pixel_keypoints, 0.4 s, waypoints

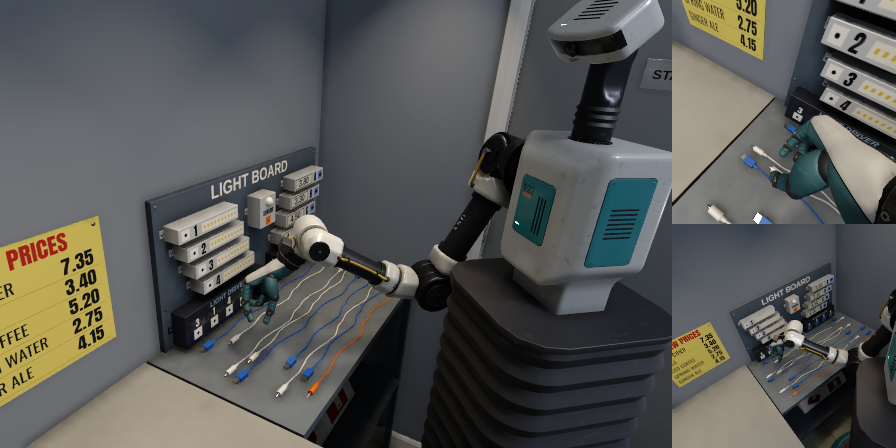R -175 209 988, -7 100 -3, -96 -6 26, 12, tips 15 28 125, 15 65 125, 6 44 74, -10 40 66, -21 39 59. Base. Camera 701, 6 -92 -38

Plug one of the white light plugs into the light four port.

R418566588416637604409633605t500500500i500501501m500500500r500500500l500500500 B500500500
